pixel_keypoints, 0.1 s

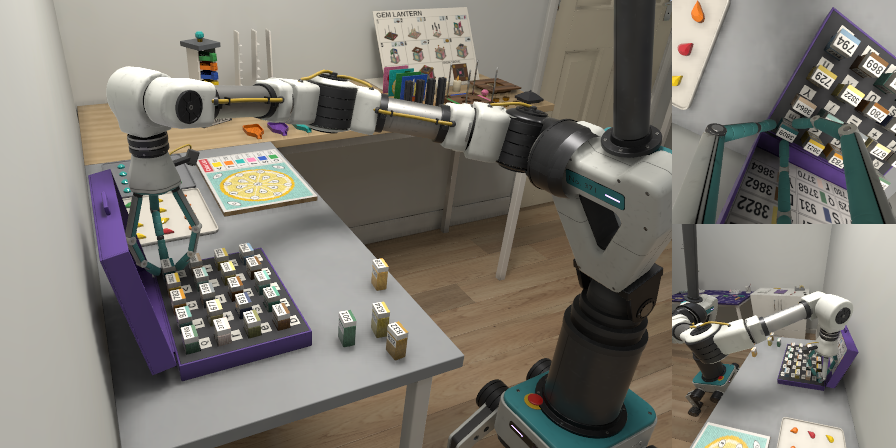R -291 68 960, -2 88 47, 41 43 -80, 29, tips 0 -20 199, 19 10 199, -18 11 199. Base. Camera 594, 3 -87 -49

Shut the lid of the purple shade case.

R321436483325521489331547475t500491500i507505501m492504501 B500500500
